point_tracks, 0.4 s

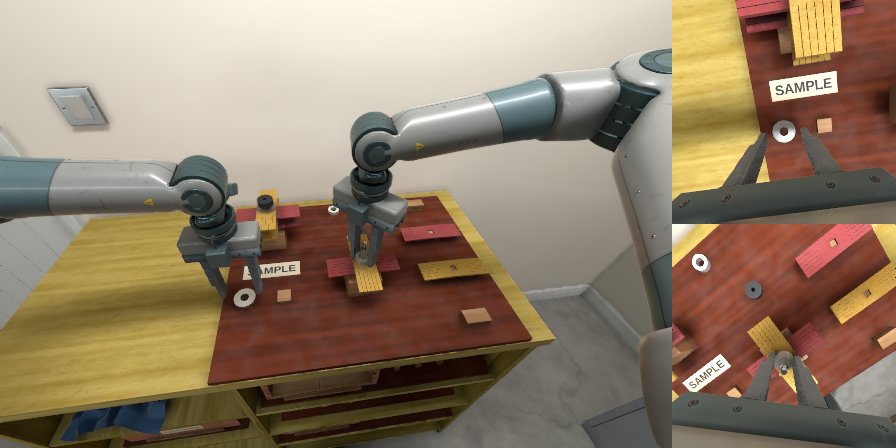R 59 67 589, 0 74 68, 79 41 -45, 33. L -200 135 579, 0 74 67, 99 -9 10, 62. Base. Camera 558, 0 -74 -67
0: (366.7, 211.4, 0.508)
1: (352.3, 248.7, 0.601)
2: (373.0, 260.1, 0.577)
10: (224.7, 248.6, 0.498)
11: (259.7, 285.1, 0.583)
12: (219.9, 289.3, 0.575)
base: (0.000, 0.000, 0.000)

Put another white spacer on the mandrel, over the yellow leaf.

0: (366.6, 212.5, 0.510)
1: (352.9, 249.8, 0.602)
2: (372.2, 260.5, 0.580)
10: (224.7, 248.6, 0.498)
11: (259.6, 285.1, 0.583)
12: (219.9, 289.3, 0.575)
